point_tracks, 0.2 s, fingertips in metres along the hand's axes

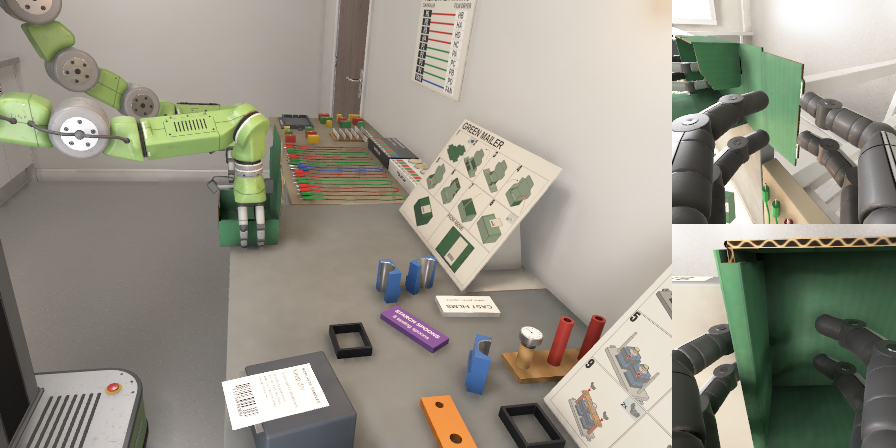R -196 24 1086, -4 90 43, -22 -43 88, 50, tips 18 -33 147, 18 32 146, -18 33 146, -18 -33 147. L -284 -121 1365, 14 87 -48, -17 49 85, 24, tips 19 20 147, 18 -20 147, -18 -20 147, -18 20 147. Base. Camera 1353, 7 -91 -41
0: (248.6, 185.0, 1.035)
1: (251.5, 240.4, 1.056)
2: (249.7, 227.0, 1.117)
3 thumb: (0.018, -0.033, 0.147)
4 index: (0.018, 0.032, 0.146)
5 middle: (-0.018, 0.033, 0.146)
6 ring: (-0.018, -0.033, 0.147)
10: (235.9, 148.8, 1.422)
11: (237.3, 185.7, 1.384)
12: (237.3, 177.1, 1.346)
13 thumb: (0.019, 0.020, 0.147)
14 index: (0.018, -0.020, 0.147)
15 middle: (-0.018, -0.020, 0.147)
16 ring: (-0.018, 0.020, 0.147)
base: (0.000, 0.000, 0.000)

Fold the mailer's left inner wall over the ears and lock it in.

0: (247.8, 188.8, 1.041)
1: (251.0, 245.7, 1.053)
2: (249.1, 229.5, 1.128)
4 index: (0.018, 0.048, 0.149)
10: (236.8, 156.7, 1.426)
11: (238.5, 193.8, 1.388)
12: (238.4, 185.5, 1.350)
